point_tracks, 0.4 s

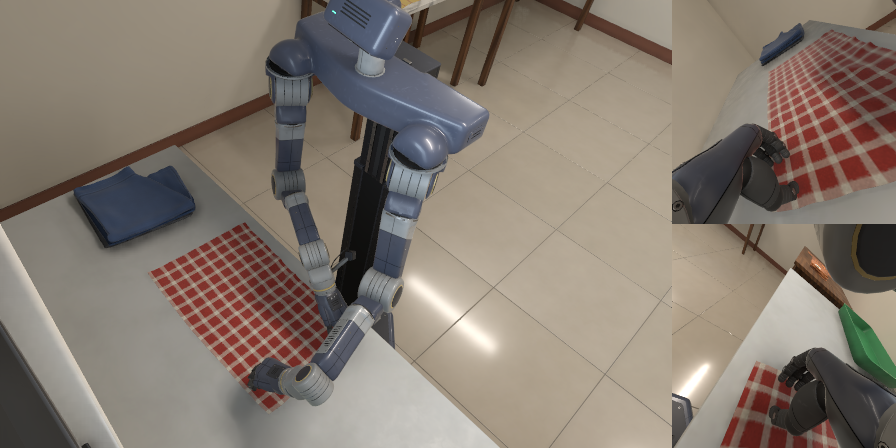R 3 282 1452, -9 66 74, 58 64 -50, 35, tips 15 21 124, 21 72 126, 4 72 125, -13 73 122, -27 75 109. L -153 395 1328, -11 61 79, 81 51 -29, 35, tips 15 -22 124, 21 -72 125, 4 -72 125, -13 -72 121, -28 -75 109. Base. Camera 1293, 10 -67 -74
0: (340.8, 302.4, 1.363)
1: (330.3, 319.5, 1.466)
2: (342.3, 334.6, 1.438)
3: (0.015, 0.021, 0.124)
4: (0.021, 0.072, 0.126)
5: (0.004, 0.072, 0.125)
6: (-0.013, 0.073, 0.122)
7: (-0.027, 0.075, 0.109)
10: (274.2, 362.9, 1.233)
11: (282.1, 389.2, 1.320)
12: (264.8, 375.9, 1.336)
13: (0.015, -0.022, 0.124)
14: (0.021, -0.072, 0.125)
15: (0.004, -0.072, 0.125)
16: (-0.013, -0.072, 0.121)
17: (-0.028, -0.075, 0.109)
base: (0.000, 0.000, 0.000)

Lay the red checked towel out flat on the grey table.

0: (341.2, 306.3, 1.376)
1: (330.8, 322.9, 1.479)
2: (342.7, 338.0, 1.451)
3: (0.015, 0.022, 0.124)
5: (0.004, 0.072, 0.126)
7: (-0.027, 0.074, 0.109)
10: (272.9, 365.6, 1.247)
11: (281.7, 392.6, 1.331)
12: (264.5, 379.3, 1.348)
13: (0.015, -0.021, 0.125)
16: (-0.013, -0.073, 0.121)
